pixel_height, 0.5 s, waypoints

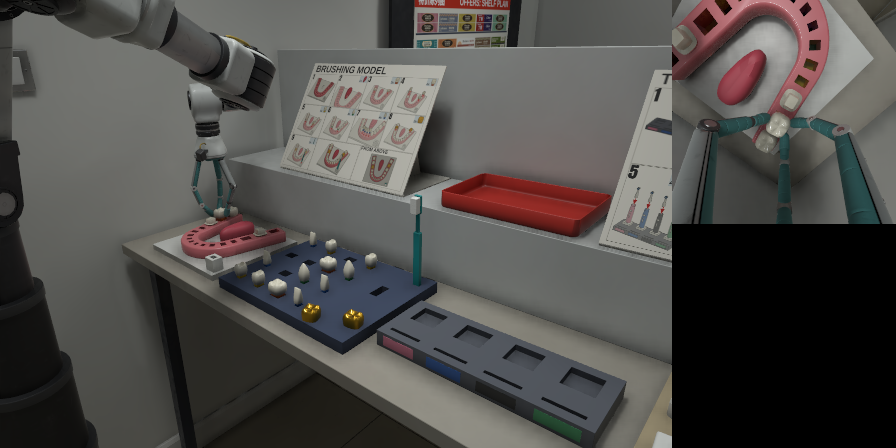R -329 424 1241, 0 100 0, -85 0 52, 27, tips 0 -29 200, 12 9 202, -13 8 201. Base. Camera 466, -1 36 93, 100 3 0

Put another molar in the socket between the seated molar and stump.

R217212035500500500485t500506499i497496499m503497499 B500500500
